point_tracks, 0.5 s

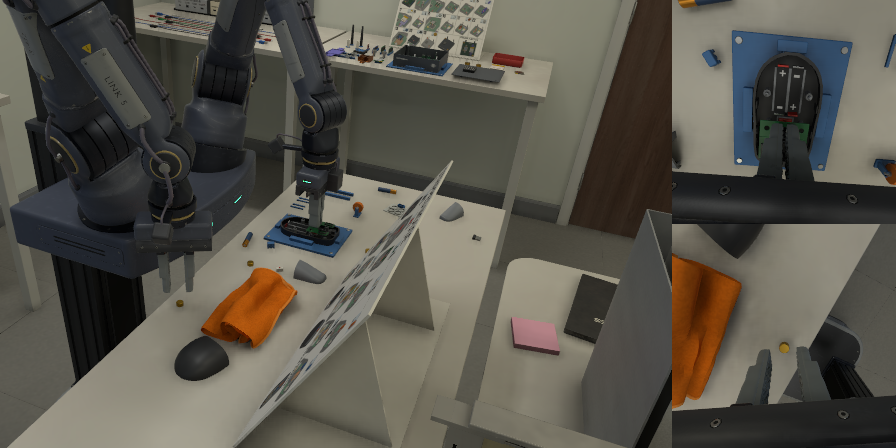R -253 95 942, -8 87 49, -98 2 -18, 24. L -40 -9 1170, -7 87 49, 35 -44 83, 3. Base. Camera 1413, 7 -87 -49
0: (172.7, 216.8, 0.883)
1: (191.2, 281.6, 0.946)
2: (163.0, 282.5, 0.938)
10: (318.1, 163.1, 1.111)
11: (316.9, 215.9, 1.179)
12: (312.5, 220.9, 1.161)
base: (0.000, 0.000, 0.000)

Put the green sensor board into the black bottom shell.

0: (172.8, 216.9, 0.883)
1: (191.2, 281.7, 0.946)
2: (163.1, 282.6, 0.938)
10: (317.8, 167.7, 1.117)
11: (316.4, 220.3, 1.184)
12: (312.6, 224.8, 1.167)
